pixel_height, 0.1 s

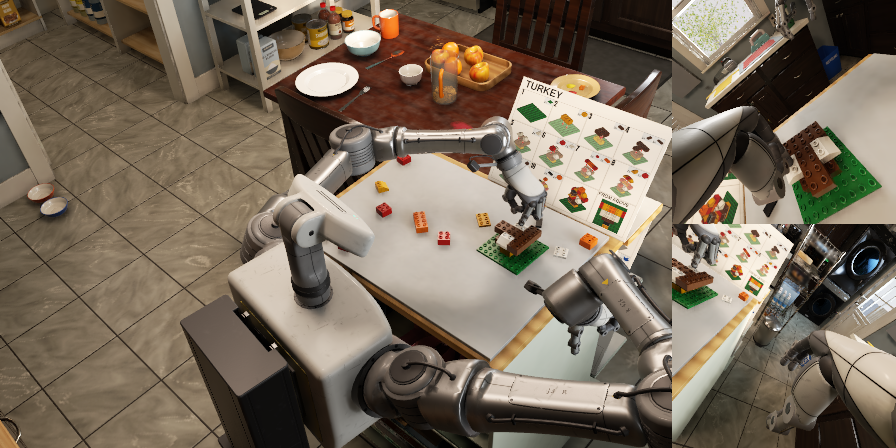R 373 1135 865, 0 100 0, 80 0 60, 74, tips 11 6 134, 25 96 135, 7 96 135, -11 43 71. L 328 1196 1273, 0 100 0, -65 0 76, 0, tips 23 -48 86, 19 -49 134, 7 -47 80, -11 -43 71. Base. Camera 1291, -8 67 74, 99 11 0

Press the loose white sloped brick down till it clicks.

R588333156500500500501t500500500i500500500m500499500r500500500 L520220091500500501500t500500501i499494502m500500500r500500500 B500500500
